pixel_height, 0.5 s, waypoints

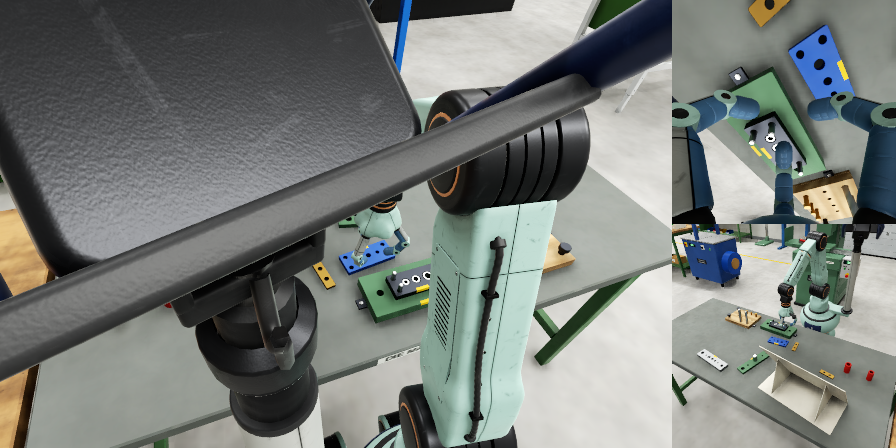R 102 650 534, -1 100 1, 61 0 79, 48, tips 0 -33 134, 28 16 133, -27 16 133. Base. Camera 759, 2 73 69, 100 -3 0

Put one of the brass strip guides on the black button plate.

R329254082500542500500t500500499i500500500m499500500 B500500500
